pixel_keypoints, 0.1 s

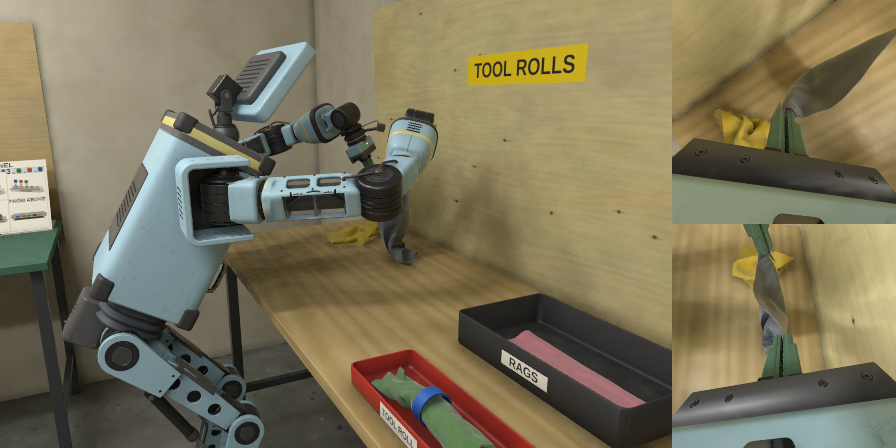R 202 -129 1516, -2 58 81, 83 -44 33, 2. L 121 -146 1678, 44 87 22, -38 40 -83, 2. Base. Camera 501, -2 -97 -24

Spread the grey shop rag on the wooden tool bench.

R576378495566426495575419496 L520368503536422497540416500 B500500500
